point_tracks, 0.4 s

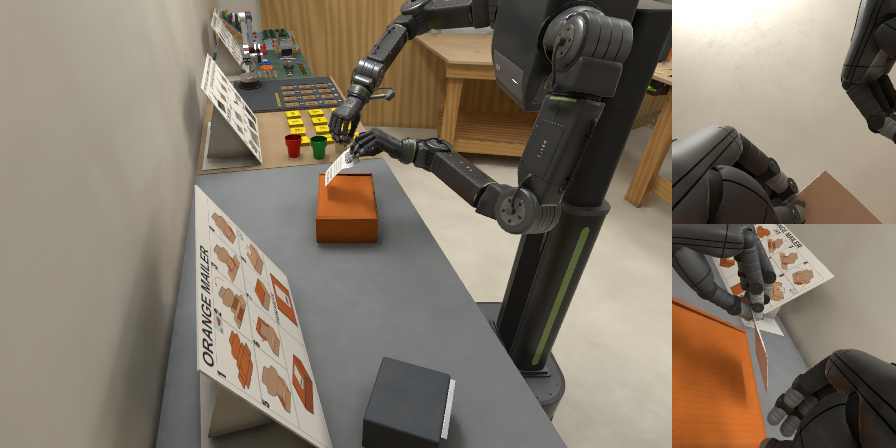R 28 -228 1208, -12 90 41, -57 28 -77, 10, tips 13 28 104, 18 50 105, 3 50 105, -10 51 102, -23 53 92. L 46 -182 1103, -88 38 28, 47 73 49, 0, tips 14 -35 103, 19 -42 105, 5 -43 104, -10 -37 101, -23 -40 92. Base. Camera 1463, -1 -82 -57
0: (351.1, 95.5, 1.159)
1: (348.2, 139.5, 1.220)
2: (342.2, 140.9, 1.197)
3: (0.013, 0.028, 0.104)
4: (0.018, 0.050, 0.105)
5: (0.003, 0.050, 0.105)
6: (-0.010, 0.051, 0.102)
7: (-0.023, 0.053, 0.092)
10: (397.4, 129.6, 1.068)
11: (355.2, 153.9, 1.107)
12: (351.6, 147.4, 1.098)
13: (0.014, -0.035, 0.103)
14: (0.019, -0.042, 0.105)
15: (0.005, -0.043, 0.104)
16: (-0.010, -0.037, 0.101)
17: (-0.023, -0.040, 0.092)
base: (0.000, 0.000, 0.000)

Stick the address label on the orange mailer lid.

0: (339.7, 102.3, 1.147)
1: (337.5, 146.3, 1.208)
2: (331.3, 147.9, 1.184)
5: (0.003, 0.051, 0.106)
10: (396.7, 139.7, 1.083)
11: (355.1, 163.4, 1.122)
12: (351.5, 157.0, 1.112)
13: (0.015, -0.050, 0.096)
14: (0.016, -0.032, 0.101)
15: (0.004, -0.036, 0.100)
17: (-0.023, -0.041, 0.092)
